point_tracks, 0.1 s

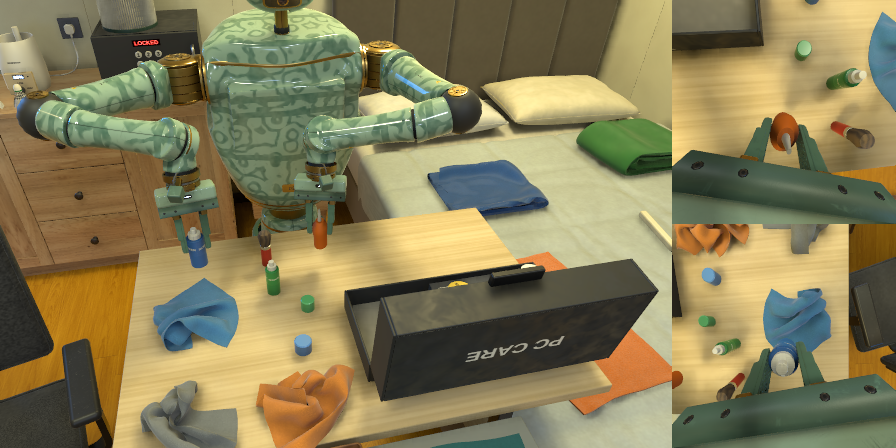R -280 40 1029, 9 92 38, -93 21 -30, 33. L -36 9 1166, -3 93 37, -100 -5 6, 34. Base. Camera 811, 0 -81 -59
0: (183.0, 186.0, 0.984)
1: (208.5, 239.8, 1.037)
2: (181.5, 245.8, 1.021)
10: (319.9, 176.0, 1.122)
11: (307.2, 226.2, 1.167)
12: (330.9, 227.5, 1.164)
base: (0.000, 0.000, 0.000)

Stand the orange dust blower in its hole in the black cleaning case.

0: (185.8, 184.2, 0.983)
1: (209.9, 238.5, 1.035)
2: (185.1, 243.9, 1.021)
10: (334.0, 174.1, 1.097)
11: (322.6, 226.3, 1.140)
12: (344.9, 226.4, 1.141)
